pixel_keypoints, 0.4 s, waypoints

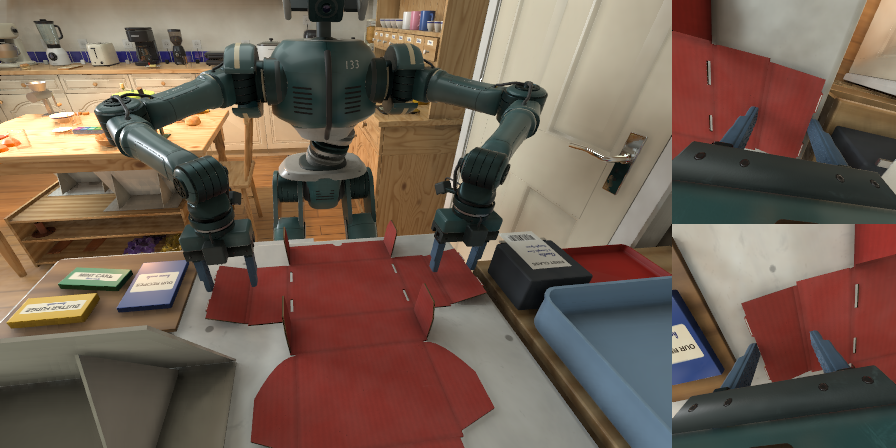R -196 107 593, 4 84 55, 99 -10 8, 71. L 239 81 645, -5 83 55, 99 -3 14, 70. Base. Camera 448, 1 -84 -54

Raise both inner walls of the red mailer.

R381520521374599520419591518 L631495519633566517595568518 B500500500
